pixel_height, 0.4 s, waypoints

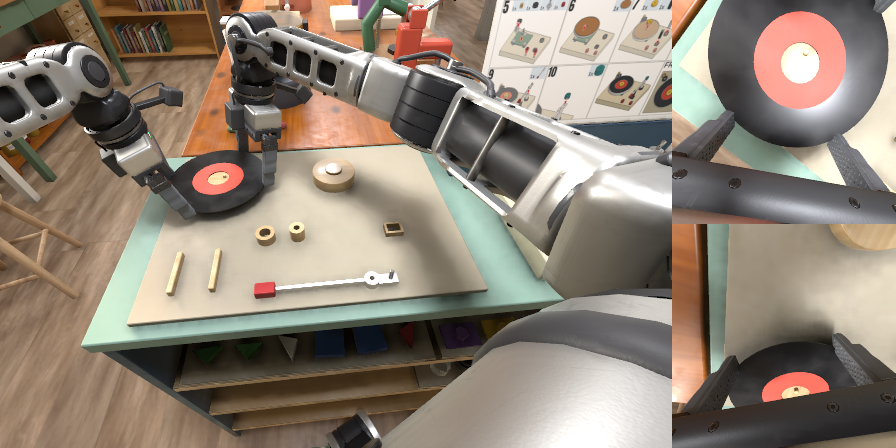R -154 353 475, -16 98 -12, 56 -1 -83, 106. L -274 353 394, 17 98 12, 56 0 -83, 106. Base. Head -32 48. Camera 390, 0 74 67, 100 0 0

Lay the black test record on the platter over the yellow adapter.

R252160042500500501499 L176188043500500500499 B500500500 E501500
